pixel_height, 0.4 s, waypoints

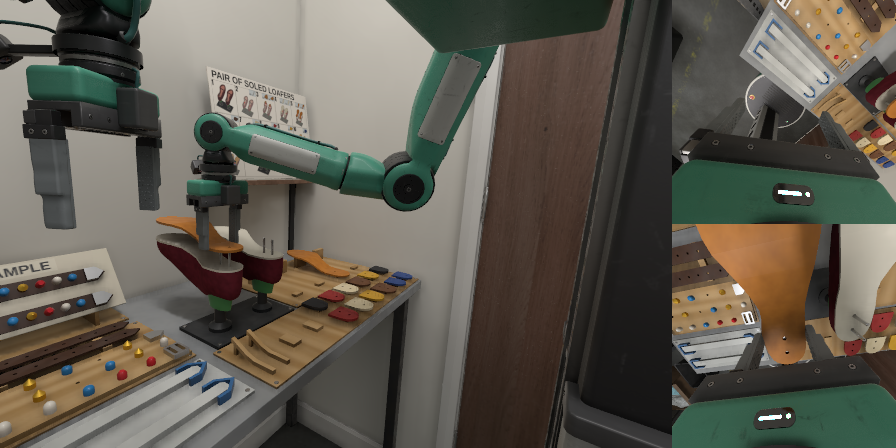R -228 161 647, -1 100 0, 54 1 84, 61. L -227 52 336, 0 100 0, 7 0 100, 110. Base. Camera 353, 1 18 98, 100 -5 0

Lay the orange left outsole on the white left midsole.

R218242187500500499490 L112205301500501500500 B500500500
